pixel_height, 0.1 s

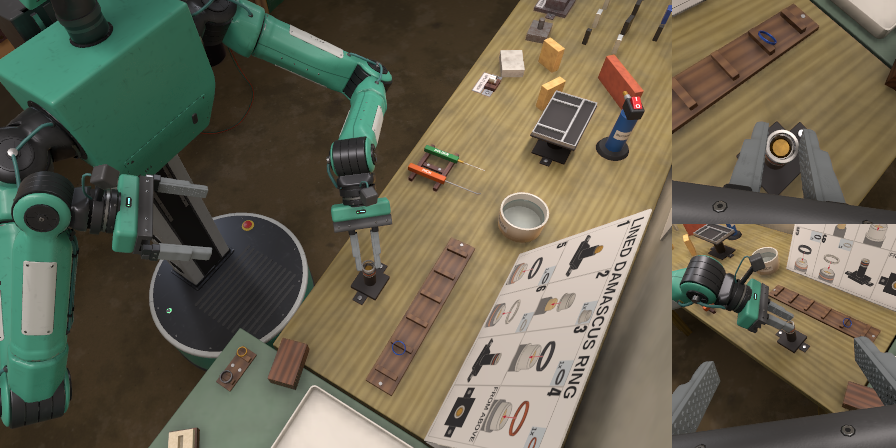R -274 606 434, 84 52 16, 20 -1 -98, 110. L -28 855 486, 7 71 -70, -99 0 -10, 25. Camera 939, -9 82 56, 99 11 0

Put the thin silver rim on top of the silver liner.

R200220333500500500500 L367262082500500500495
